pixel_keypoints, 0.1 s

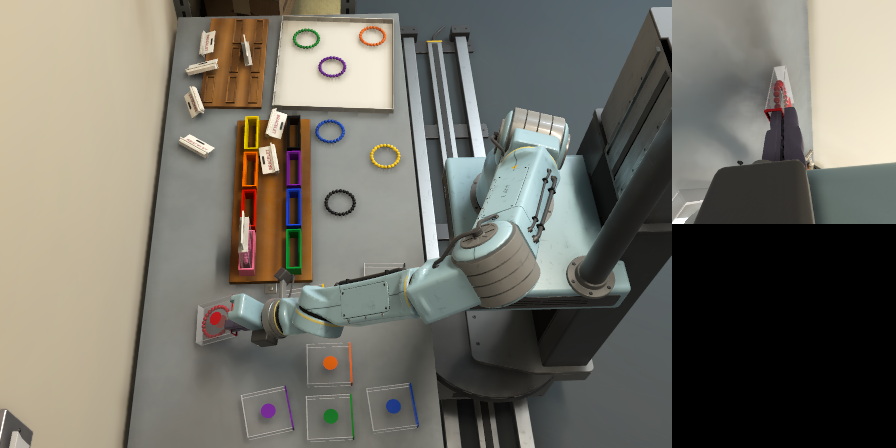R -182 181 1333, -82 19 54, -56 -42 -71, 1. Base. Camera 1281, 0 -53 -85

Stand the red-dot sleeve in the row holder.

R447634495398649495392645498
